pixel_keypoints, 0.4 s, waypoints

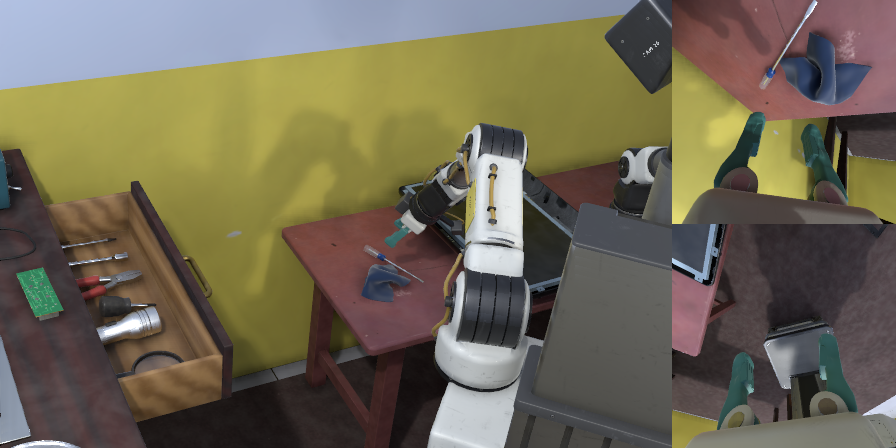R 495 65 1711, -9 82 56, 94 25 -22, 72. L 126 16 1975, -50 47 73, -40 63 -67, 41. Camera 1226, 9 -82 -56

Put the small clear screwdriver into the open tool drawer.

R793469500 L599478526553518526570501526
